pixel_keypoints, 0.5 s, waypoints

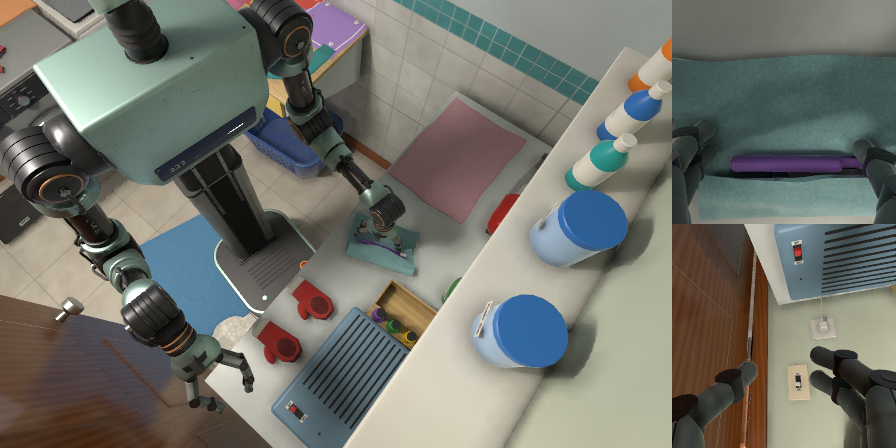R -202 332 752, 50 78 38, 76 -60 24, 45, tips 0 -32 145, 12 31 146, -12 30 146. L 134 51 1221, 0 36 93, 91 38 -15, 120, tips 0 70 145, 12 -68 147, -12 -67 147. Base. Camera 2033, 0 -37 -93

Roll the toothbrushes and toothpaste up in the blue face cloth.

R358692500382771499411733501t500500500i500500500m500501500 L542503501557535502520511500t500498501i500500500m500498499 B500500500
